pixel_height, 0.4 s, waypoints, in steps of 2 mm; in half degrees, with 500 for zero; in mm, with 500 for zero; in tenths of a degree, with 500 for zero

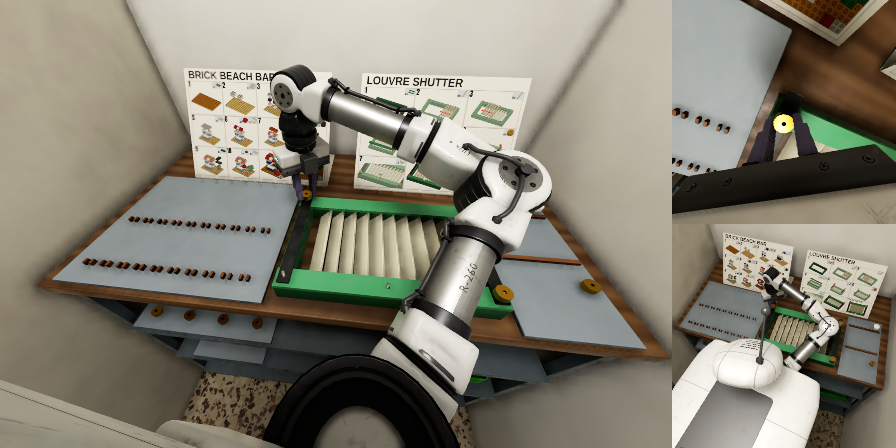R -73 346 446, 0 100 0, 85 0 52, 25. Base. Camera 1240, 0 72 70, 100 0 0

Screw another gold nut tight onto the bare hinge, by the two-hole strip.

R306191447500604500490 B500500500
